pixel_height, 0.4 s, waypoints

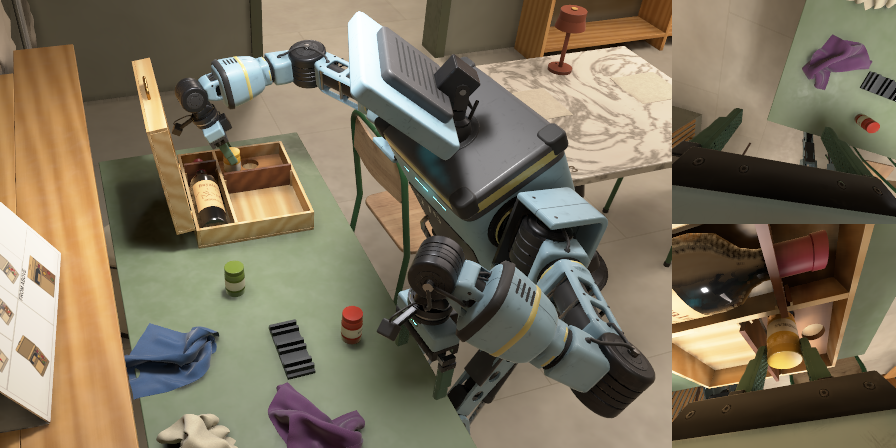R -245 1092 1660, 41 91 12, -30 1 96, 44. L 167 908 787, 0 100 0, -43 0 90, 110. Base. Camera 1192, 2 62 78, 100 -3 0

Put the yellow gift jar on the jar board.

R229155097500500500490 L420363284 B500500500
